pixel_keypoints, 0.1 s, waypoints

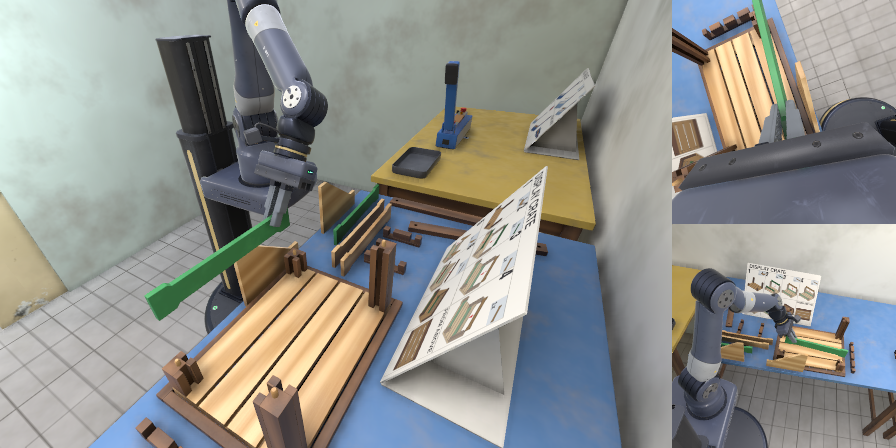R -123 -10 626, -29 95 11, -82 -31 48, 9. Base. Camera 1293, -3 -83 -56

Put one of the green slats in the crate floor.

R454432542443521542436517533 B500500500
